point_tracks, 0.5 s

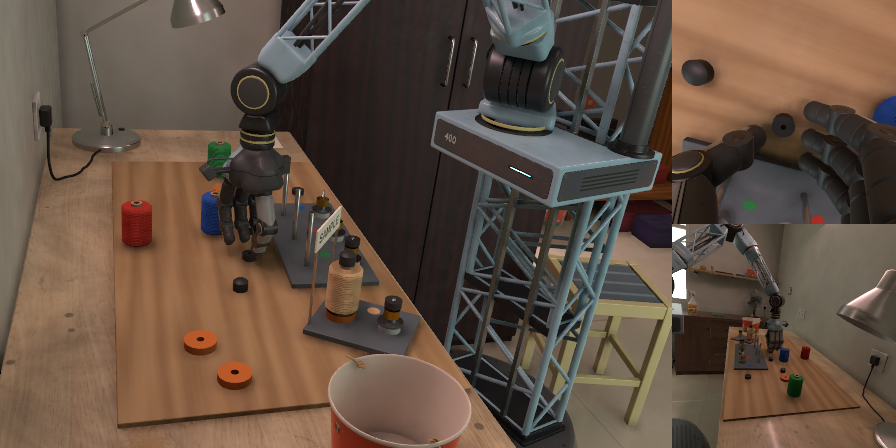R -154 24 1291, -10 91 41, -49 -40 77, 35, tips 0 -30 176, 30 28 178, 0 28 178, -30 28 178. Camera 623, 11 -91 -41
0: (254.1, 174.7, 1.242)
1: (256.5, 242.8, 1.270)
2: (244.3, 230.1, 1.313)
3: (0.000, -0.030, 0.176)
4: (0.030, 0.028, 0.178)
5: (0.000, 0.028, 0.178)
6: (-0.030, 0.028, 0.178)

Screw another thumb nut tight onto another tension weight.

0: (253.0, 185.3, 1.249)
1: (255.3, 252.9, 1.276)
2: (243.2, 239.9, 1.319)
3: (0.000, -0.031, 0.176)
4: (0.030, 0.028, 0.179)
